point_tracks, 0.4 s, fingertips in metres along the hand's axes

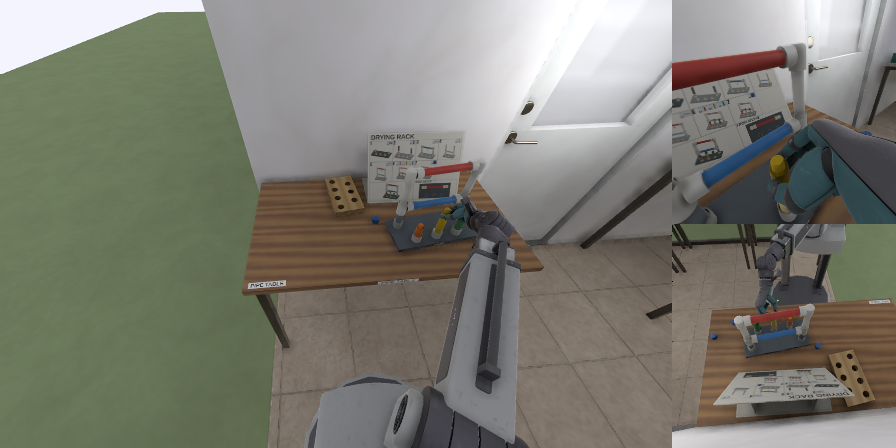R 402 -36 888, -49 13 86, 71 -51 48, 22, tips 15 29 123, 24 65 123, 7 66 123, -8 29 64, -17 31 56. Base. Camera 776, 0 -67 -74
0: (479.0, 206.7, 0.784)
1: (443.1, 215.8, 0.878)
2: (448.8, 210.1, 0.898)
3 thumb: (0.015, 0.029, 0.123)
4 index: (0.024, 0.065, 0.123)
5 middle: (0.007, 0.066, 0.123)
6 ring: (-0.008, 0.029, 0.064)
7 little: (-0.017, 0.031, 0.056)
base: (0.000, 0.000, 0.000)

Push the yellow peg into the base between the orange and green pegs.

0: (478.7, 206.9, 0.786)
1: (442.2, 216.6, 0.877)
2: (449.1, 209.8, 0.901)
3 thumb: (0.015, 0.023, 0.123)
4 index: (0.024, 0.071, 0.123)
5 middle: (0.007, 0.072, 0.124)
6 ring: (-0.008, 0.029, 0.066)
7 little: (-0.017, 0.031, 0.057)
